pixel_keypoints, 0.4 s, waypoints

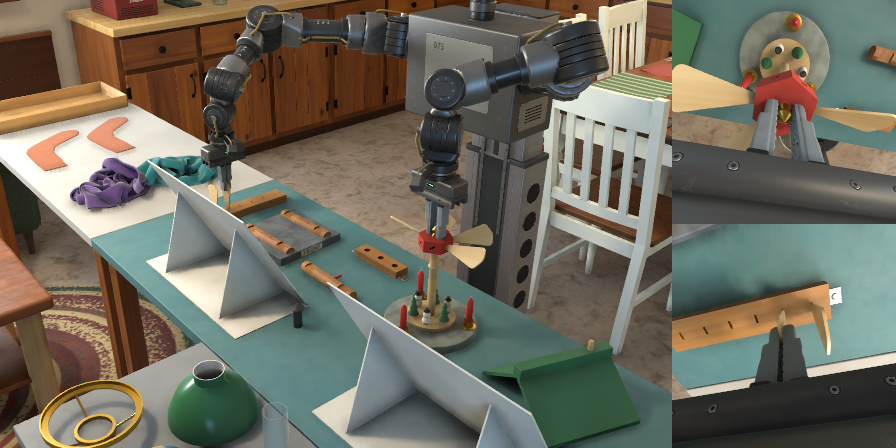R -304 -106 1974, 0 89 46, -78 29 -56, 2. L 202 12 1443, 1 89 46, -63 -35 69, 15. Base. Camera 912, -1 -89 -46

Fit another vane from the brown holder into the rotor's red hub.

R385364491392425490387427492 L602426500595505497602510503 B500500500
